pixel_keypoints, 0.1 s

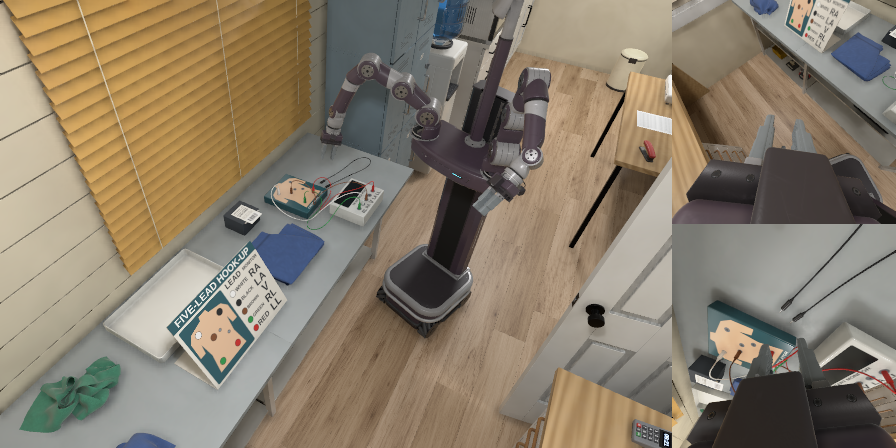R -42 -326 2186, -22 83 52, 96 8 27, 38. L 478 -52 1496, -67 71 22, -26 -50 82, 28. Base. Camera 2253, 4 -71 -70

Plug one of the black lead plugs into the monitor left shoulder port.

R497371518485403514496407509 L670435500639470500646480500 B500500500
